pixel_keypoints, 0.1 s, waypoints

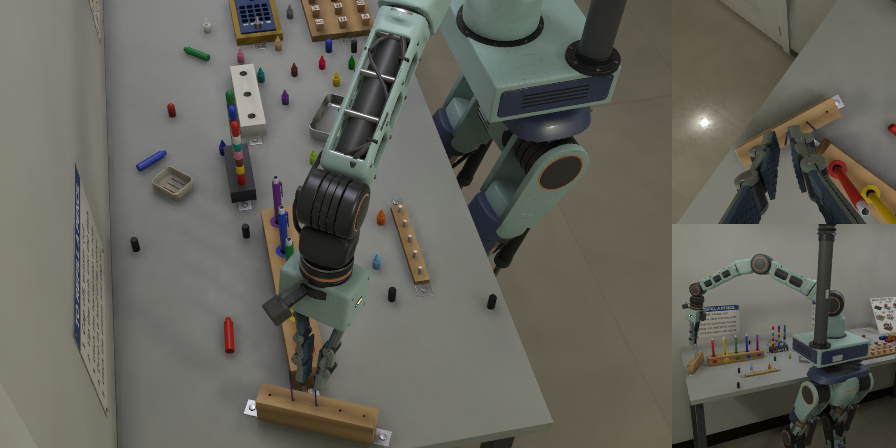R -30 194 1137, -10 77 63, -88 -36 30, 14. Base. Camera 1921, 0 -65 -76

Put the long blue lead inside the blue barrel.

R486625505488727505466712505 B500500500
